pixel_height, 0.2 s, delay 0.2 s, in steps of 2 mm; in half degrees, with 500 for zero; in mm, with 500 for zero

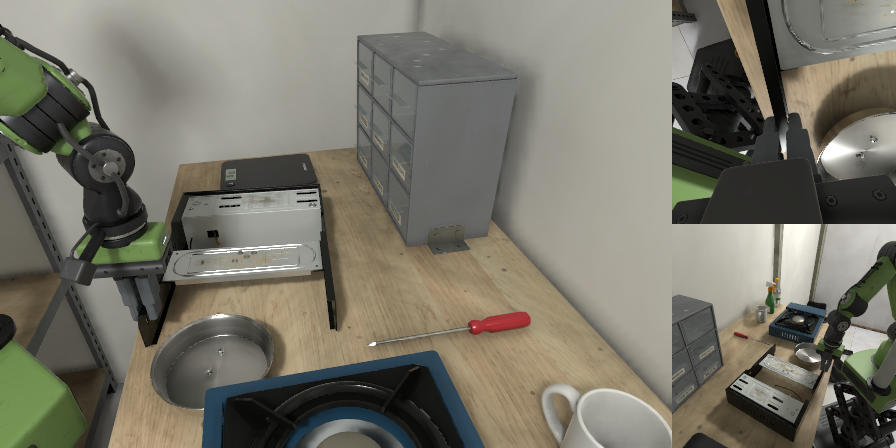R -269 416 452, 0 100 0, 100 0 10, 10. Camera 1335, -1 54 84, 100 2 0

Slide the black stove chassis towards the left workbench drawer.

R174290460500500500490
